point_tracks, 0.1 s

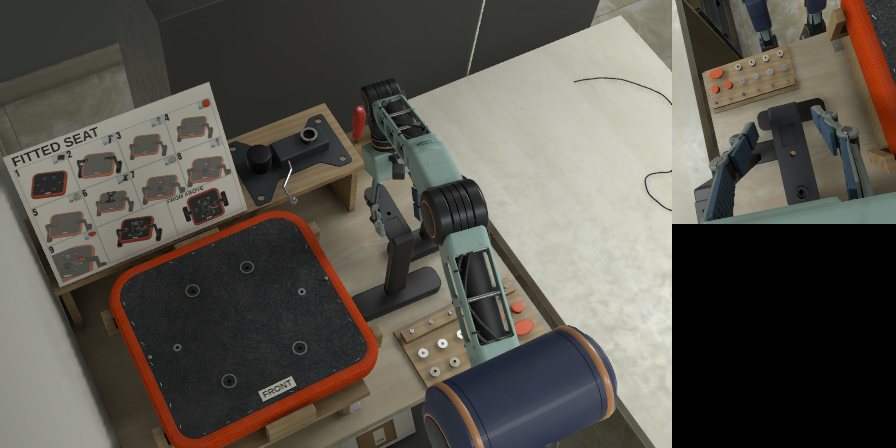R 130 -11 1885, 16 80 58, -90 36 -26, 78. Base. Camera 1865, 3 -54 -84
0: (391.4, 169.1, 1.815)
1: (419.1, 209.2, 1.897)
2: (377.4, 226.3, 1.872)
base: (0.000, 0.000, 0.000)

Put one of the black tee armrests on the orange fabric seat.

0: (390.9, 173.4, 1.829)
1: (418.3, 213.2, 1.911)
2: (376.7, 229.9, 1.887)
base: (0.000, 0.000, -0.001)
